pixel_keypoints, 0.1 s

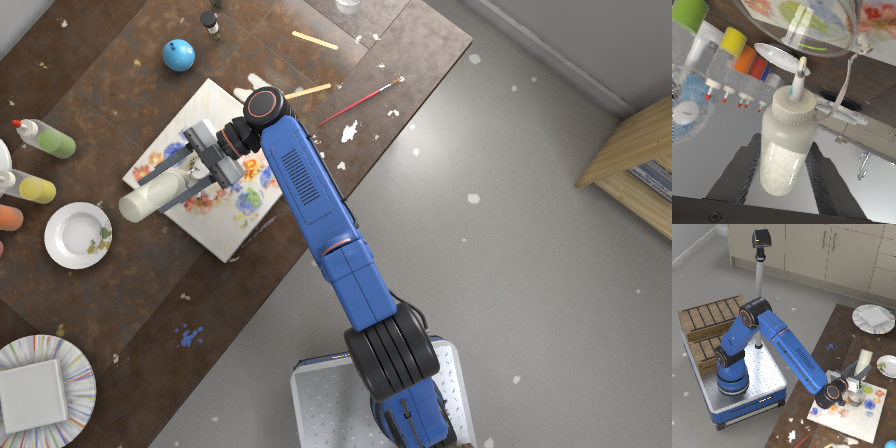R -352 -59 995, -84 54 7, 54 82 21, 53. Camera 1148, 0 -11 -99

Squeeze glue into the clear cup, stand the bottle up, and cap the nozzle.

R370404500310433500330475499
